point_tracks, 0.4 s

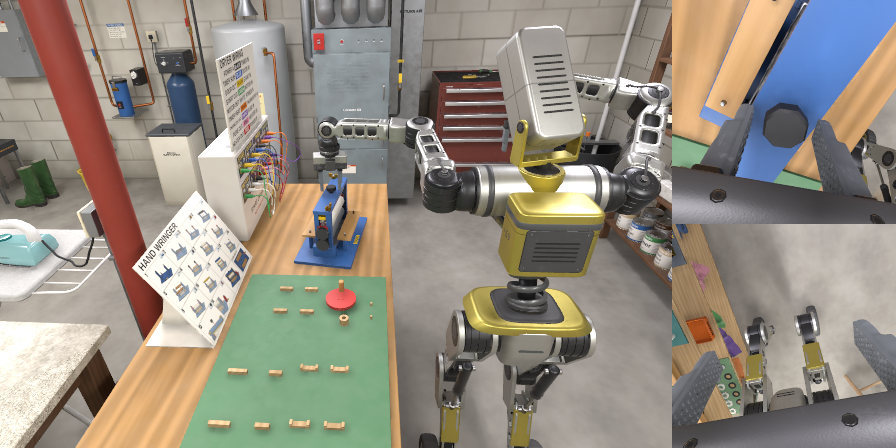R 595 -243 1306, 4 86 50, 100 1 -9, 110. L -18 -129 1434, 3 87 50, 100 -6 5, 50. Base. Camera 833, -4 -86 -50
0: (530.8, 108.0, 1.246)
1: (501.9, 146.3, 1.312)
2: (544.5, 146.0, 1.301)
10: (328.6, 152.9, 1.374)
11: (339.9, 185.3, 1.436)
12: (319.7, 186.4, 1.433)
base: (0.000, 0.000, 0.000)

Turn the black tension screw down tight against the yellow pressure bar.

0: (530.7, 108.1, 1.246)
1: (501.8, 146.3, 1.312)
2: (544.5, 146.0, 1.301)
10: (328.6, 152.9, 1.375)
11: (335.8, 182.3, 1.458)
12: (323.5, 189.4, 1.410)
